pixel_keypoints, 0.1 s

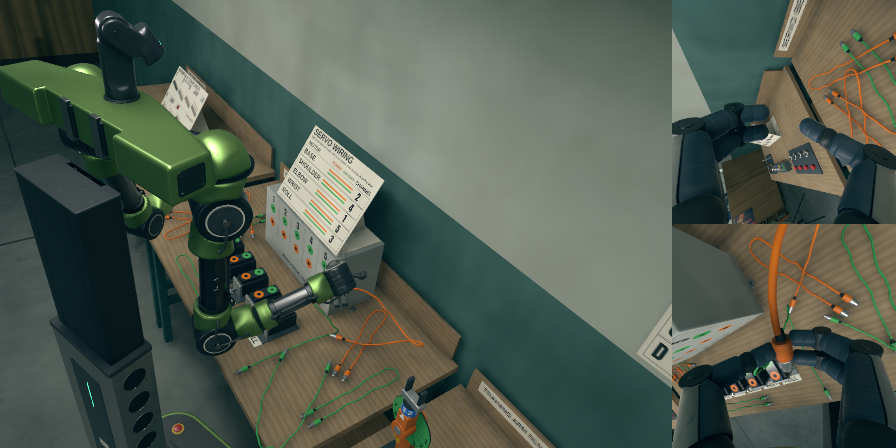R 10 219 1559, 5 58 81, 12 80 -59, 11, tips 0 -15 127, 12 12 130, -12 15 130. L -444 -227 1960, 24 -6 97, -30 94 14, 30, tips 0 24 130, 12 -22 130, -12 -22 130. Base. Camera 1359, 11 -80 -59

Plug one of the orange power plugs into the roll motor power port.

R493552466498569472500578478t500517489i500484490m500485492 L371409500384421500387402500t500500499i500500500m500500500 B500500500
